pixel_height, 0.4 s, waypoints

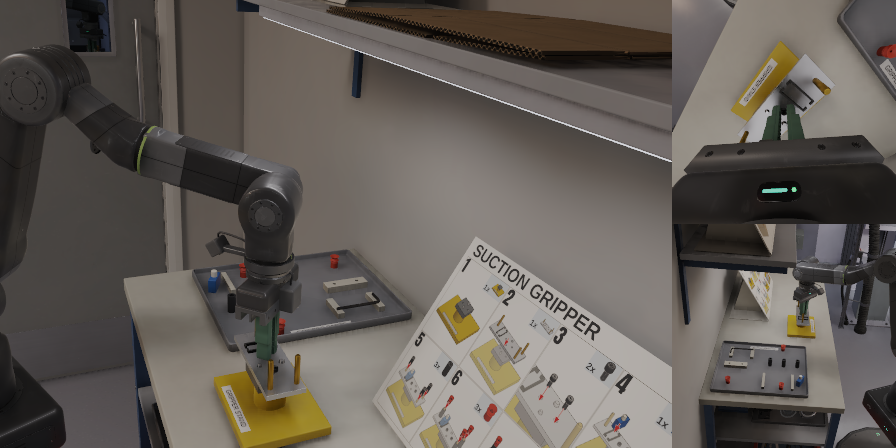R -70 544 829, -1 100 1, 35 0 94, 8. Base. Camera 644, 2 38 92, 100 -6 0

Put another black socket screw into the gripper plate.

R267347099500603500492 B500500500
